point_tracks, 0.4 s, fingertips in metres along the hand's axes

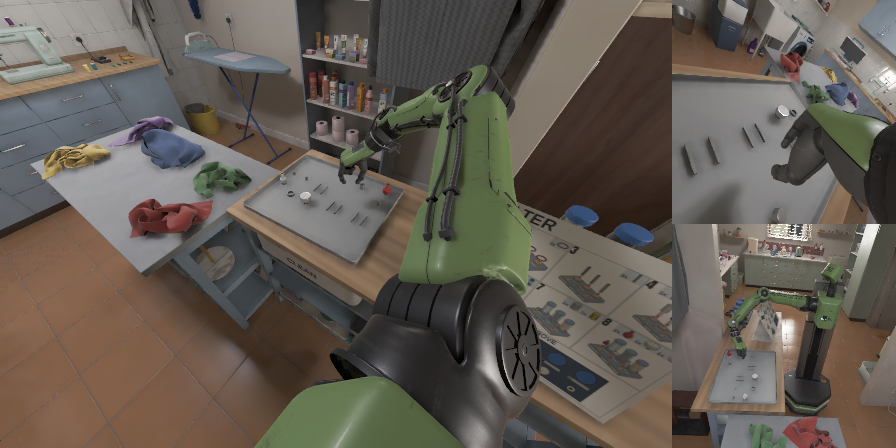R 51 -147 761, -2 62 78, -100 -1 -2, 17, tips 15 24 124, 16 69 125, 6 44 74, -10 40 66. Base. Head -49 48. Camera 563, 0 -66 -75
0: (352.9, 148.6, 0.667)
1: (355.4, 179.8, 0.761)
2: (344.4, 179.7, 0.761)
3 thumb: (0.015, 0.024, 0.124)
4 index: (0.016, 0.069, 0.125)
5 middle: (0.006, 0.044, 0.074)
6 ring: (-0.010, 0.040, 0.066)
base: (0.000, 0.000, 0.000)
head: (-0.850, 0.845)

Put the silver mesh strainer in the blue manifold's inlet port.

0: (364.4, 146.4, 0.699)
1: (367.1, 172.8, 0.802)
2: (356.8, 171.8, 0.806)
4 index: (0.015, 0.069, 0.125)
5 middle: (0.006, 0.043, 0.074)
head: (-0.849, 0.845)
